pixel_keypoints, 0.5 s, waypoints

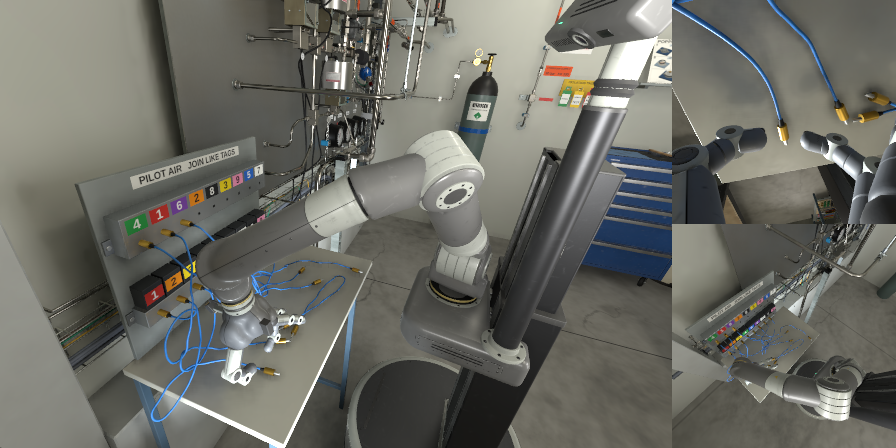R -168 304 676, 10 85 52, 46 -51 73, 36, tips 0 -31 158, 30 124 157, 0 29 160, -30 125 157. Camera 1353, 6 -89 -45

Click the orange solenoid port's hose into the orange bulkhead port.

R412663520420724529431701513t500507500i500500500m500491500r500499500
